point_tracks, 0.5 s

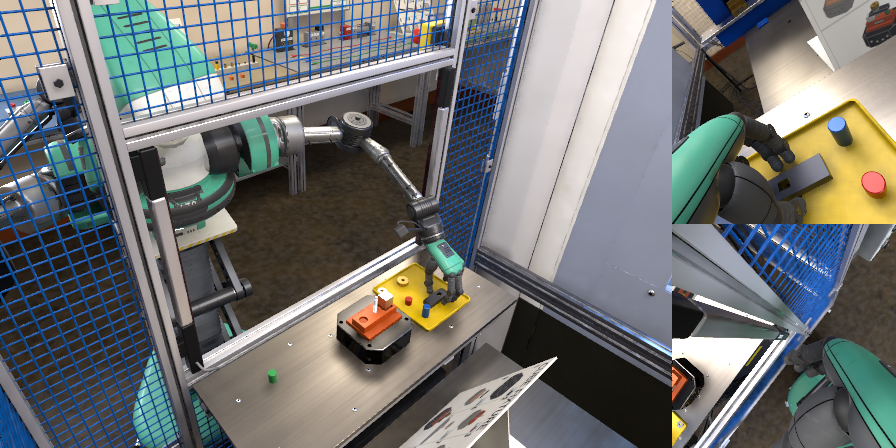R -353 -63 872, 75 32 58, -31 94 -13, 96, tips 15 -12 123, 21 106 124, 4 106 125, -13 107 122, -28 104 102. L 259 177 1174, -9 88 46, -68 -39 62, 35, tips 15 -22 125, 24 -72 126, 6 -71 126, -10 -40 66, -22 -39 60. Base. Camera 821, 2 -83 -56
0: (78.7, 164.2, 0.802)
1: (157.9, 160.7, 0.880)
2: (135.9, 218.4, 0.865)
3: (0.015, -0.012, 0.123)
4: (0.021, 0.106, 0.124)
5: (0.004, 0.106, 0.125)
6: (-0.013, 0.107, 0.122)
7: (-0.028, 0.104, 0.102)
10: (446.8, 252.5, 1.119)
11: (428.7, 287.8, 1.191)
12: (446.3, 298.3, 1.157)
13: (0.015, -0.022, 0.125)
14: (0.024, -0.072, 0.126)
15: (0.006, -0.071, 0.126)
16: (-0.010, -0.040, 0.066)
17: (-0.022, -0.039, 0.060)
base: (0.000, 0.000, 0.000)

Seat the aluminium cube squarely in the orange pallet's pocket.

0: (78.7, 164.1, 0.802)
1: (157.9, 160.6, 0.880)
2: (135.9, 218.4, 0.865)
10: (424.5, 242.0, 1.067)
11: (413.3, 281.7, 1.138)
12: (431.4, 290.6, 1.100)
14: (0.024, -0.071, 0.126)
17: (-0.021, -0.039, 0.060)
